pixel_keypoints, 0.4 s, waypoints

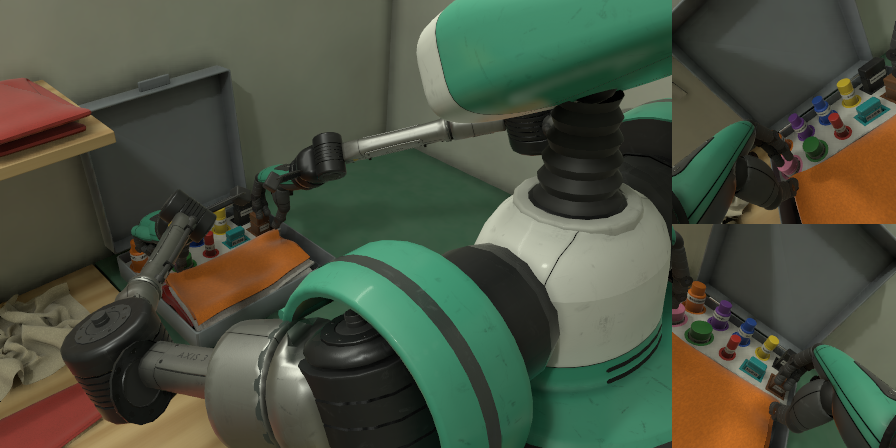R -124 -13 1256, -16 76 63, -67 -55 49, 22, tips 15 29 125, 24 65 126, 6 65 125, -10 40 66, -21 39 59. L -281 60 1153, -8 71 70, 62 58 -52, 21, tips 15 -29 124, 23 -65 125, 6 -65 125, -10 -40 66, -21 -39 60. Base. Camera 789, 0 -83 -56

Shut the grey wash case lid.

R440404496439490497427475495t500500500i500500500m500500500r500500500l500500500 L331468496342553497331534495t500501500i500500500m500500500r500500500l500500500 B500500500
